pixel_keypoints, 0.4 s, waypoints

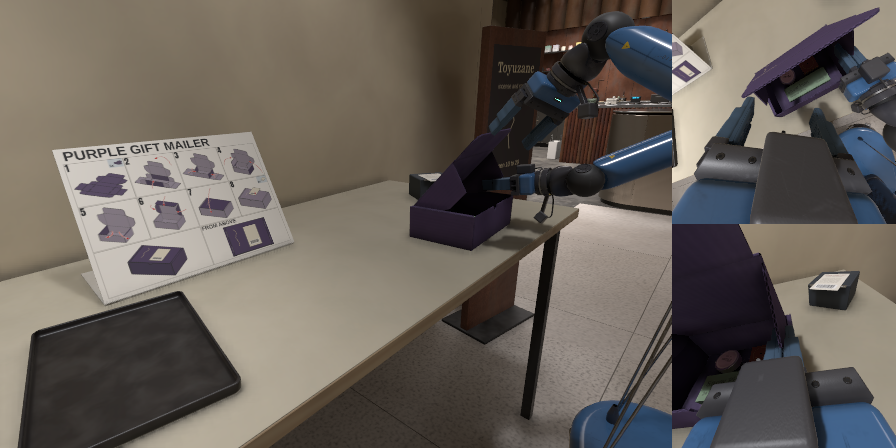R 412 -107 1041, -72 -3 69, 68 -22 70, 6. L 373 -189 814, -41 59 70, 91 28 29, 80. Base. Camera 335, -3 -95 -31

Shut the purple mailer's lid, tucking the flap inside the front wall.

R698437501648441503651440498 L701269566684361529645328575 B500500500
